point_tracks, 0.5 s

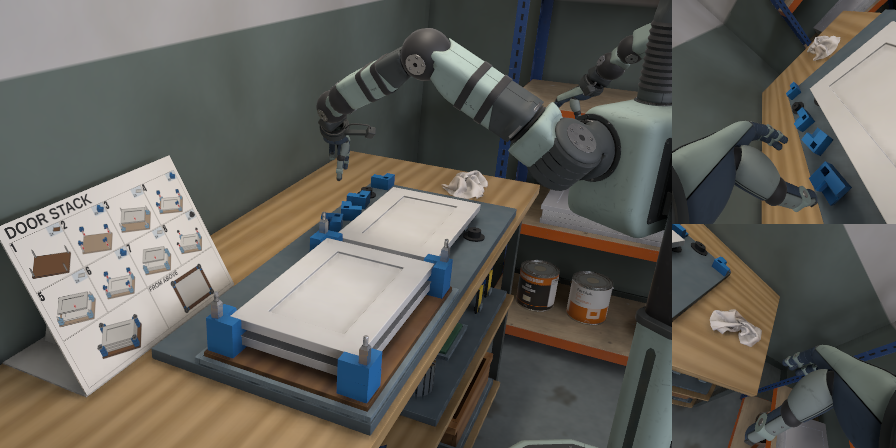R 627 -274 1888, -3 91 41, -64 -33 69, 81, tips 12 -11 103, 17 85 105, 4 90 105, -11 90 102. L 12 -126 1616, -3 92 40, -11 39 -91, 67, tips 13 0 104, 19 -79 105, 5 -79 105, -8 -34 55. Base. Camera 716, 3 -91 -41
0: (570.2, 80.1, 1.839)
1: (578.9, 127.9, 1.853)
2: (547.0, 119.4, 1.923)
3: (0.012, -0.011, 0.103)
4: (0.017, 0.085, 0.105)
5: (0.004, 0.090, 0.105)
6: (-0.011, 0.090, 0.102)
10: (341.7, 119.7, 1.568)
11: (338.1, 175.5, 1.576)
12: (341.9, 163.6, 1.655)
13: (0.013, 0.000, 0.104)
14: (0.019, -0.079, 0.105)
15: (0.005, -0.079, 0.105)
16: (-0.008, -0.034, 0.055)
base: (0.000, 0.000, 0.000)

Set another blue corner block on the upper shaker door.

0: (570.0, 80.0, 1.838)
1: (578.7, 127.8, 1.853)
2: (546.8, 119.3, 1.922)
3: (0.012, -0.011, 0.104)
4: (0.018, 0.088, 0.104)
10: (339.2, 144.3, 1.596)
11: (335.7, 199.0, 1.605)
12: (339.6, 186.2, 1.684)
